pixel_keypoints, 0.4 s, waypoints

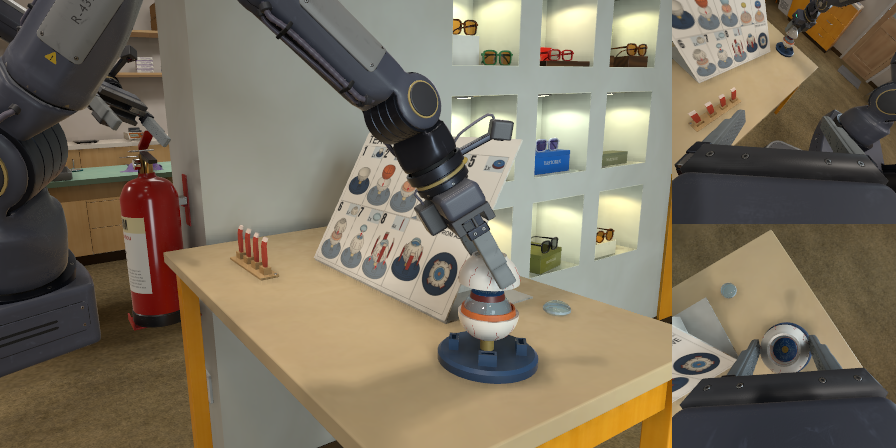R 192 53 651, 52 83 21, 6 21 -98, 70. L -359 -170 964, 66 64 -38, -42 -11 -90, 110. Base. Camera 1103, -3 -98 -22

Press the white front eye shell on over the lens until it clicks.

R607449501643557492665586512 L273307500277345500330374500 B500500500
